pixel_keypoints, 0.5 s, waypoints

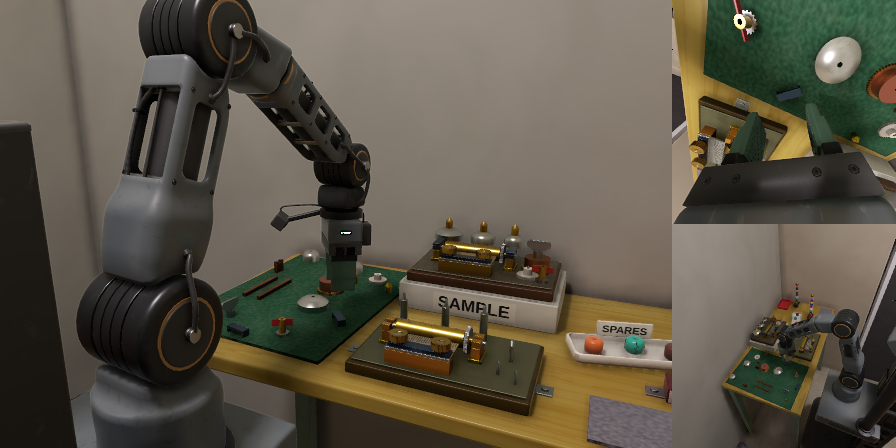R 7 89 902, -2 98 19, -15 -19 97, 51. Base. Camera 1261, -1 -97 -25

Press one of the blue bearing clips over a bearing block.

R500504506507619516496596511 B500500500
